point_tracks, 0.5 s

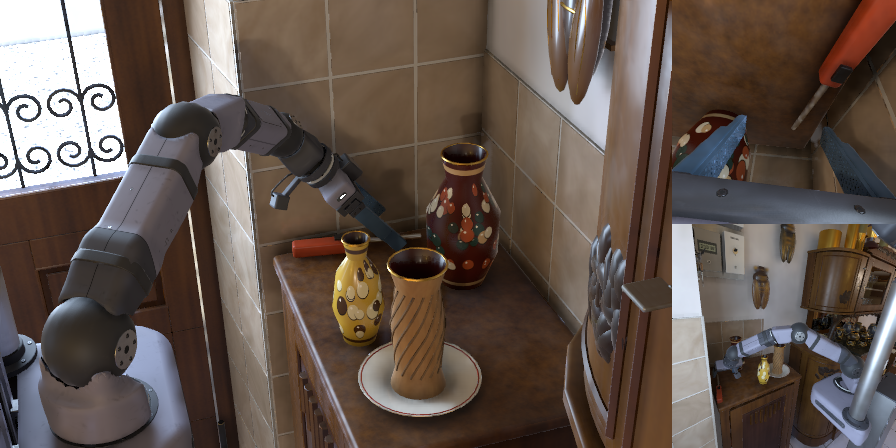R 87 3 1759, 64 52 56, -29 -52 81, 99. Camera 970, -5 -86 -51
0: (341.4, 186.7, 1.692)
1: (397.1, 243.0, 1.711)
2: (374.6, 207.3, 1.807)

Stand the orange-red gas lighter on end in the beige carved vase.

0: (348.3, 205.6, 1.713)
1: (403.4, 260.7, 1.733)
2: (380.2, 224.6, 1.829)
